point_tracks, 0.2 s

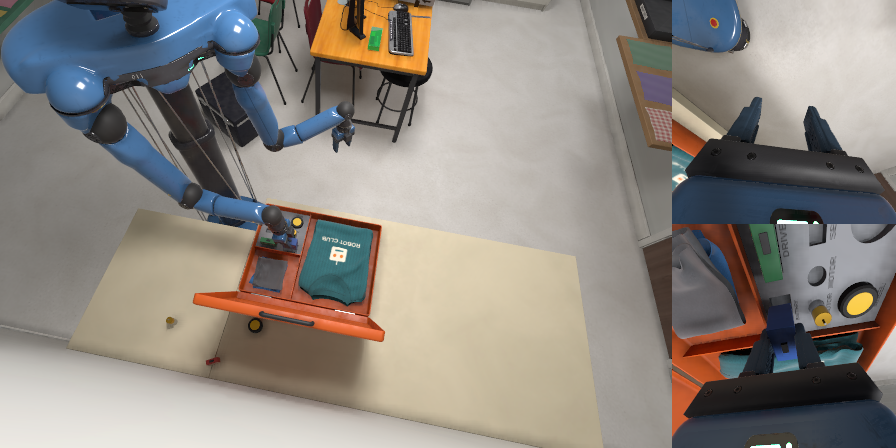R -199 73 1379, 15 46 88, 18 -88 43, 31. L 27 -368 1538, -5 43 90, 83 -49 28, 60. Base. Camera 1377, 5 -43 -90
0: (279.4, 227.8, 1.274)
1: (286.3, 246.0, 1.368)
2: (289.3, 234.9, 1.390)
10: (342.7, 127.3, 1.430)
11: (347.7, 141.4, 1.549)
12: (333.8, 148.6, 1.527)
base: (0.000, 0.000, 0.000)

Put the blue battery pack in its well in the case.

0: (279.5, 229.1, 1.286)
1: (287.3, 243.7, 1.386)
2: (288.5, 239.4, 1.395)
10: (342.7, 127.3, 1.430)
11: (347.8, 141.4, 1.549)
12: (333.8, 148.6, 1.527)
